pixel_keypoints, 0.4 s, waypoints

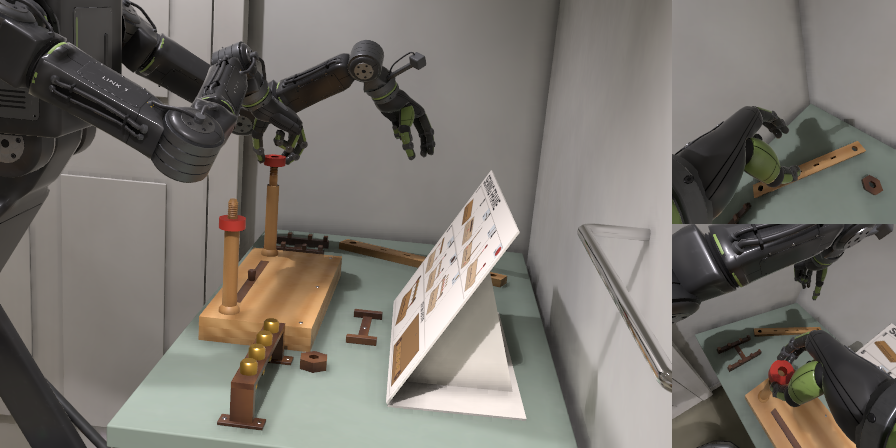R -119 -130 1680, -17 84 52, 92 -6 39, 34, tips 16 24 124, 24 72 126, 7 73 125, -11 43 56, -22 41 51. L 171 -150 1803, 23 97 6, -53 17 -83, 54, tips 15 -13 124, 24 -81 125, 7 -81 125, -10 -41 66, -22 -39 59. Base. Camera 547, 7 -96 -25

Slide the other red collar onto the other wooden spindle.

R445334505426418506446417502t500506499i500498500m500496499r501500500l500500500 L568305500572393499590388501i500500500m500500500r500500499l500500500 B500500500
